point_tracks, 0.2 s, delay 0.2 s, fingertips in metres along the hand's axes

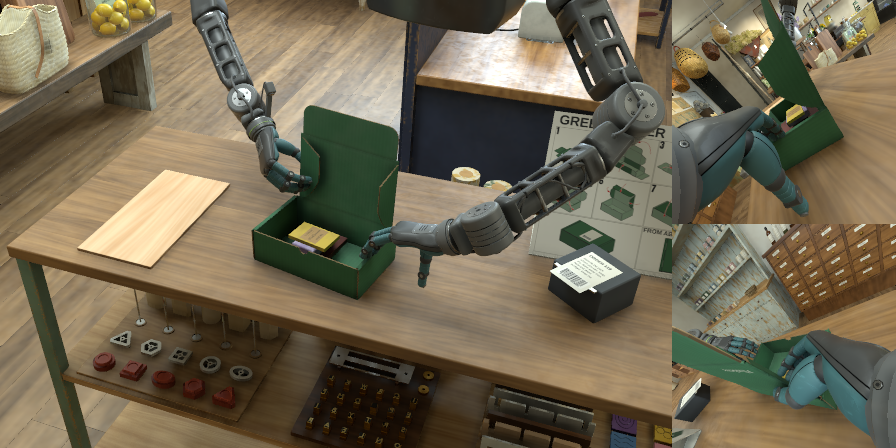R -57 -103 1555, 88 48 3, -36 70 -61, 17, tips 16 32 123, 21 64 125, 4 65 126, -12 63 122. L 115 78 1415, -32 69 65, 82 54 -17, 96, tips 15 12 123, 21 -97 126, 4 -102 127, -13 -107 122. Base. Camera 1776, 1 -82 -57
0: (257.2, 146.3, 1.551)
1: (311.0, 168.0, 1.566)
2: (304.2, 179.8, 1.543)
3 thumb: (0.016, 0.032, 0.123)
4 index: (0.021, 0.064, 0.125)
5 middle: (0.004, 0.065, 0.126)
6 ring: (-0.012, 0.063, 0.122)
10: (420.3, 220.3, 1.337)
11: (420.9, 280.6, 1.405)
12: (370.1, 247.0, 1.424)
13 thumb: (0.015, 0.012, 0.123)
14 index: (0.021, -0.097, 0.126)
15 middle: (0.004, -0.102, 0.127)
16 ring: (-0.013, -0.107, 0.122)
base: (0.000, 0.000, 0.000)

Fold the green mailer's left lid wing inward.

0: (257.0, 145.9, 1.550)
1: (309.2, 170.5, 1.561)
2: (305.5, 176.8, 1.549)
3 thumb: (0.016, 0.040, 0.122)
4 index: (0.021, 0.060, 0.124)
5 middle: (0.004, 0.060, 0.124)
6 ring: (-0.012, 0.061, 0.121)
10: (418.5, 223.9, 1.346)
11: (423.1, 283.8, 1.412)
12: (371.8, 253.5, 1.435)
13 thumb: (0.015, 0.013, 0.123)
14 index: (0.022, -0.091, 0.127)
15 middle: (0.004, -0.104, 0.126)
16 ring: (-0.012, -0.107, 0.122)
